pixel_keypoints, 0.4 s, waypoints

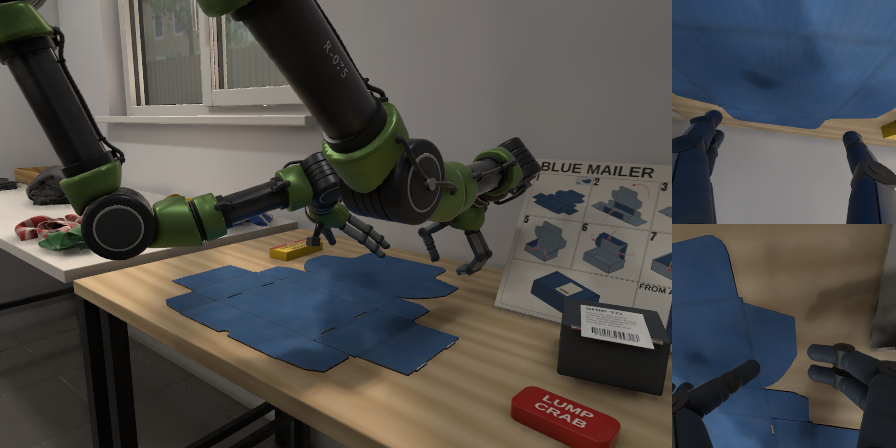R 221 86 936, -14 94 31, 74 31 -59, 45, tips 0 -32 129, 12 30 131, -12 30 131. L 42 44 1042, 52 59 61, -72 -9 69, 126, tips 0 75 145, 12 -74 147, -12 -74 147. Base. Camera 330, 1 -98 -21

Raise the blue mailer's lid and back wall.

R623499512594573512625593510t500500500i500500500m500500500 L489511515 B500500500
